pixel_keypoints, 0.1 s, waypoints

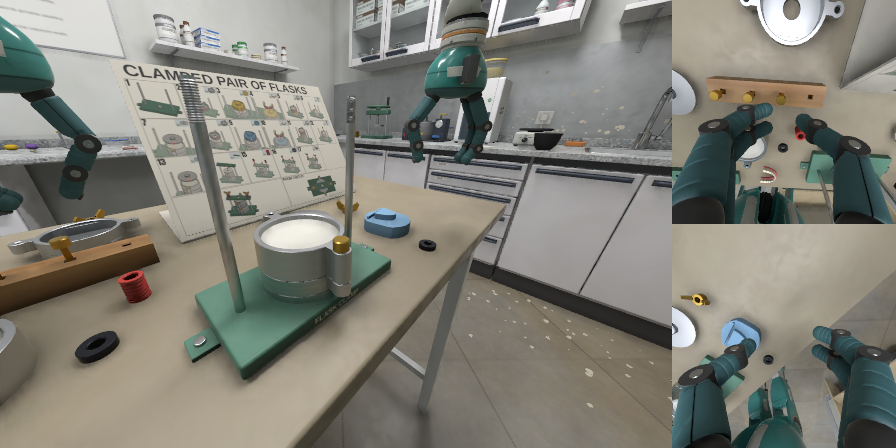R 184 -122 392, 0 91 41, 100 0 1, 62, tips 0 -40 145, 12 39 146, -12 40 147. L -302 -35 227, 0 91 40, 69 -29 67, 25, tips 0 22 146, 12 -21 147, -12 -20 146. Base. Head -32 24. Camera 175, 0 -91 -41

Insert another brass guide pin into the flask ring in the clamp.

R619272499578393499627393499t500500500i500500500m500500500 L136258532235460519174472535t500499500i500500500m500501500 B500500500
